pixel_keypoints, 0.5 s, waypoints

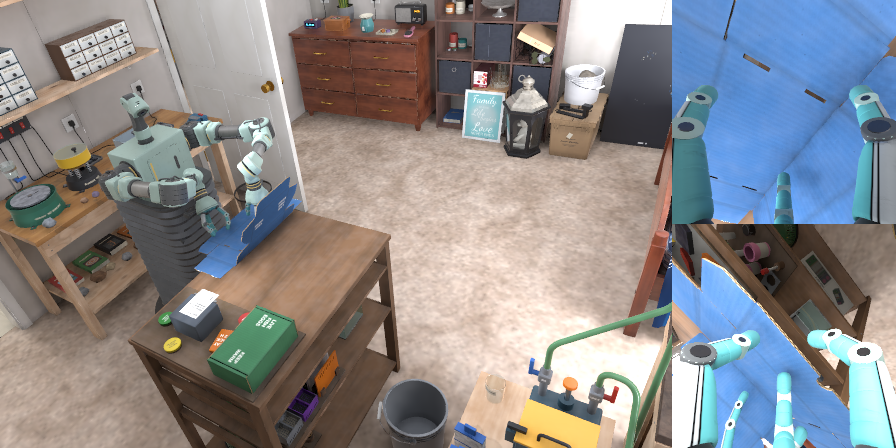R -487 27 2082, 45 89 7, 41 -28 87, 59, tips 0 -38 147, 33 19 147, -32 19 147. L -300 -27 2064, 14 79 59, 88 -37 29, 142, tips 0 82 147, 71 -41 146, -71 -41 146. Base. Camera 2053, -13 -79 -60

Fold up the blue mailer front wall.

R371472495t500500500i500500500m500500500 L420458506445482506408505505t500500499i500500500m500500500 B500500500
